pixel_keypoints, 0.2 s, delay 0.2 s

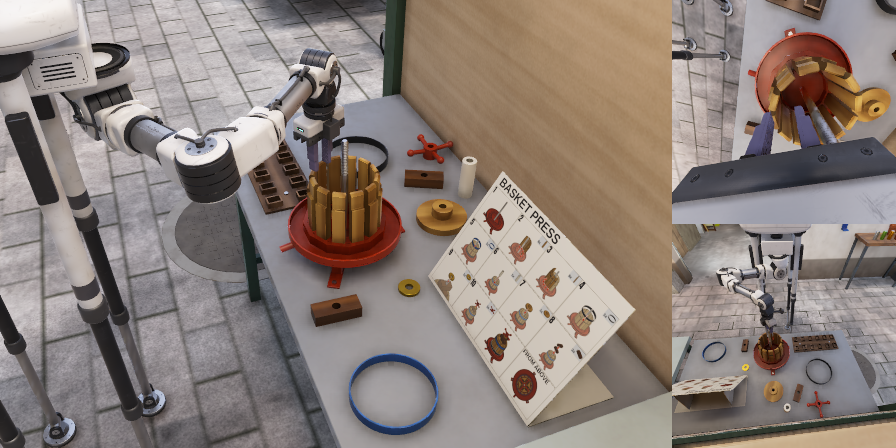R -34 -138 1413, 1 76 64, 66 -49 57, 30. Base. Camera 1798, -1 -77 -64

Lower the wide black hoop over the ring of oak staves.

R478316572473388570486378566
